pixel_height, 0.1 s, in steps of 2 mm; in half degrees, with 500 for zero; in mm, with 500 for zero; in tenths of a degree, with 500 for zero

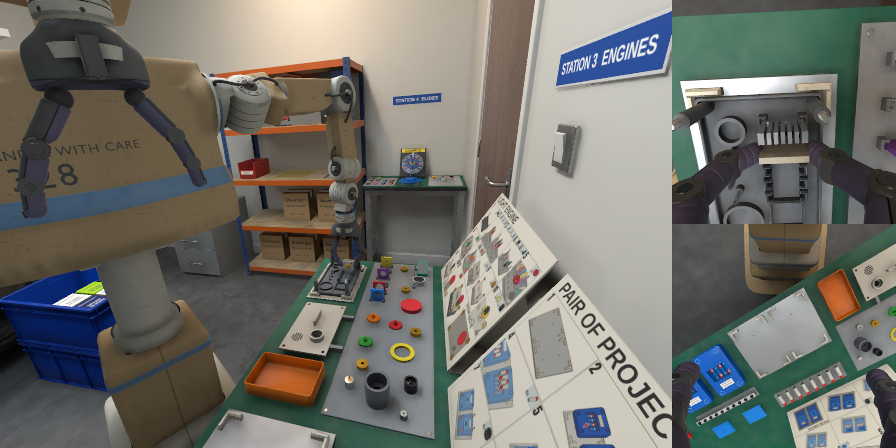R -227 59 319, 0 100 0, 75 0 66, 126, tips 0 -74 146, 0 74 147. L 10 461 890, 1 100 0, 96 -1 -28, 30, tips 0 24 146, 0 -23 146. Base. Camera 1287, -2 34 94, 100 7 0

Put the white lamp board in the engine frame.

R126186614500500500500 L347263411500500500485t500488496i500518494 B500500500
